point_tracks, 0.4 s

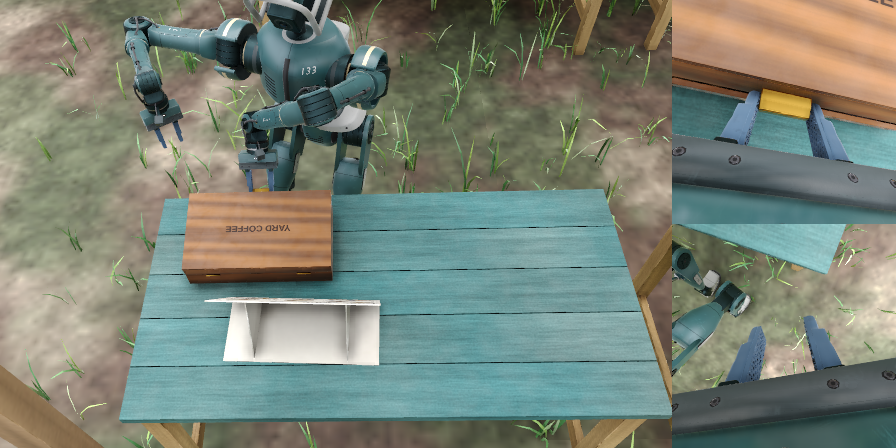R -503 -256 1887, 13 69 72, -87 42 -25, 42. L -224 -101 1850, 4 93 36, -100 3 4, 50. Base. Camera 1558, -4 -58 -82
0: (157.8, 107.3, 1.801)
1: (180.3, 135.5, 1.895)
2: (161.3, 143.4, 1.879)
10: (256.8, 150.6, 1.806)
11: (248.8, 189.8, 1.851)
12: (272.0, 189.0, 1.849)
base: (0.000, 0.000, 0.000)

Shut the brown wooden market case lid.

0: (157.7, 107.3, 1.801)
1: (180.2, 135.5, 1.895)
2: (161.2, 143.4, 1.879)
10: (257.5, 155.8, 1.831)
11: (250.7, 194.4, 1.876)
12: (271.9, 193.6, 1.873)
